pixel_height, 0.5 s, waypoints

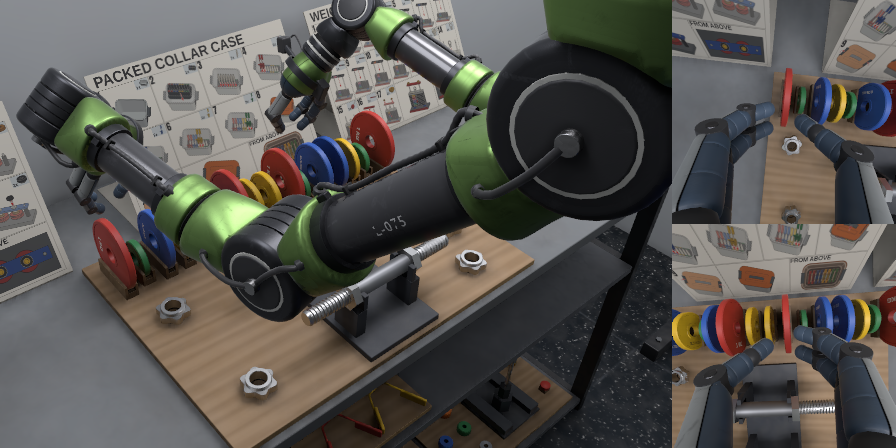R -53 657 1099, -25 93 28, 75 0 66, 21, tips 0 -20 145, 12 19 147, -12 19 147. L -311 656 871, -25 93 28, 75 0 66, 21, tips 0 20 145, 12 -18 147, -12 -18 147. Base. Camera 870, 2 62 78, 100 -4 0

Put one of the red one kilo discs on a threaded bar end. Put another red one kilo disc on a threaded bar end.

R288142169500500500499t500500500i500500499m500500499 L110217169500500500501t500500500i500500500m500500500 B500500500
